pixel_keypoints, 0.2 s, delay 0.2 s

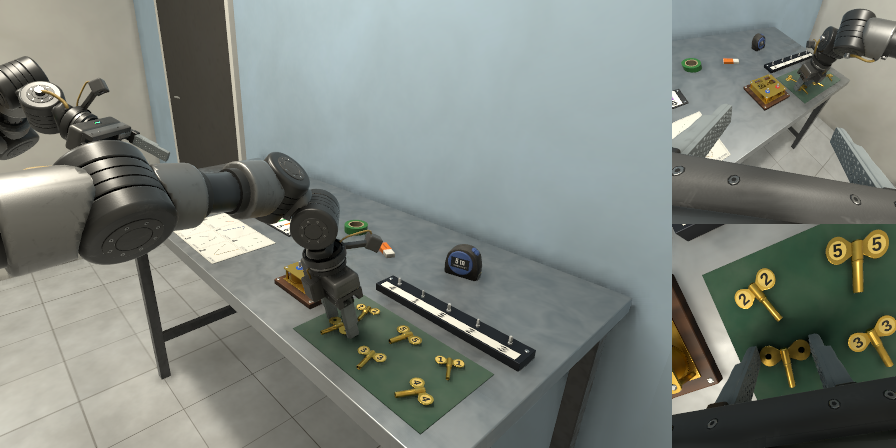R 10 169 764, 19 85 49, 53 33 -78, 54. L -356 -117 816, 88 47 2, -18 37 -91, 110. Camera 470, 0 -92 -39

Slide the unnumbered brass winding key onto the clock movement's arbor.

R490550489495620486514645501 L253360500
